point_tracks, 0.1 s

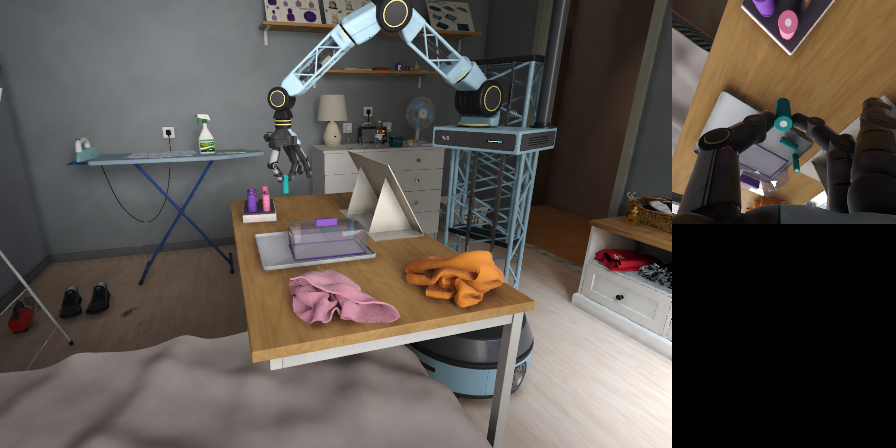R -192 -182 1444, 1 95 30, 66 -23 72, 19, tips 0 -23 175, 30 108 170, 0 19 177, -30 96 176. Base. Camera 1223, 0 -95 -30
0: (282.9, 142.6, 1.408)
1: (280.5, 175.6, 1.430)
2: (288.2, 174.2, 1.458)
3: (0.000, -0.023, 0.175)
4: (0.030, 0.108, 0.170)
5: (0.000, 0.019, 0.177)
6: (-0.030, 0.096, 0.176)
base: (0.000, 0.000, 0.000)

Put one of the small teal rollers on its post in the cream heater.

0: (275.3, 137.8, 1.443)
1: (274.5, 169.8, 1.470)
2: (279.2, 169.0, 1.488)
3: (0.000, -0.011, 0.171)
5: (0.000, 0.001, 0.170)
6: (-0.030, 0.095, 0.176)
